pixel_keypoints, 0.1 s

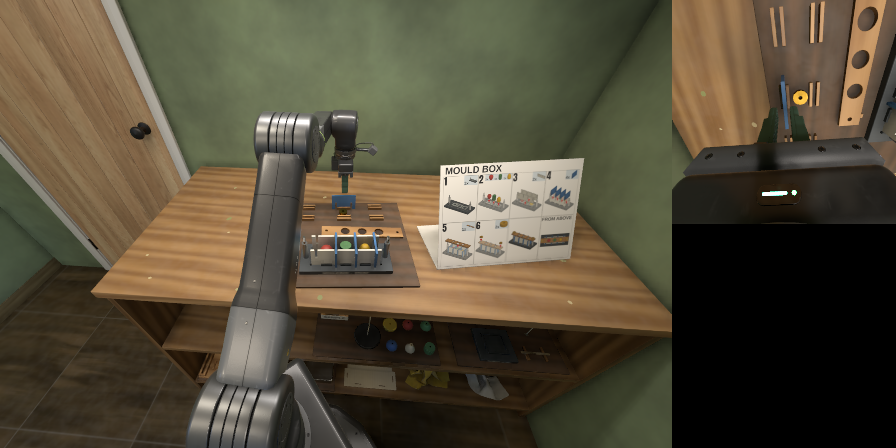R 30 -128 944, 1 75 66, 0 66 -75, 17. Base. Head -34 42. Camera 1489, 0 -74 -67

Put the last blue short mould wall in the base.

R508400506508443506508452506 B500500500
